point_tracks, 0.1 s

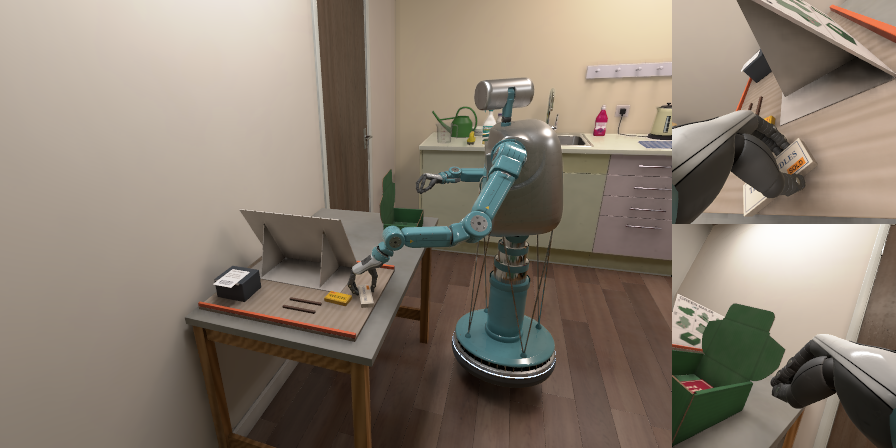R 435 -171 2102, -59 79 -16, -77 -61 -17, 0, tips 13 40 123, 22 48 125, 4 50 125. L 97 231 1436, 6 93 37, 100 -8 4, 36, tips 16 -18 124, 21 -69 125, 4 -70 125. Base. Camera 771, -6 -93 -37
0: (432.4, 171.9, 2.122)
1: (420.9, 191.0, 2.104)
2: (418.0, 188.6, 2.101)
3: (0.013, 0.040, 0.123)
4: (0.022, 0.048, 0.125)
5: (0.004, 0.050, 0.125)
10: (361.4, 257.9, 1.392)
11: (370.5, 287.8, 1.437)
12: (354.7, 289.2, 1.435)
13: (0.016, -0.018, 0.124)
14: (0.021, -0.069, 0.125)
15: (0.004, -0.070, 0.125)
base: (0.000, 0.000, 0.000)

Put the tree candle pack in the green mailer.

0: (432.4, 171.8, 2.122)
1: (420.9, 191.0, 2.104)
2: (418.0, 188.5, 2.101)
3: (0.014, 0.042, 0.123)
4: (0.022, 0.051, 0.125)
5: (0.004, 0.049, 0.124)
10: (361.4, 254.1, 1.388)
11: (368.5, 284.4, 1.432)
12: (356.7, 285.4, 1.431)
13: (0.017, -0.044, 0.118)
14: (0.020, -0.050, 0.119)
15: (0.004, -0.059, 0.121)
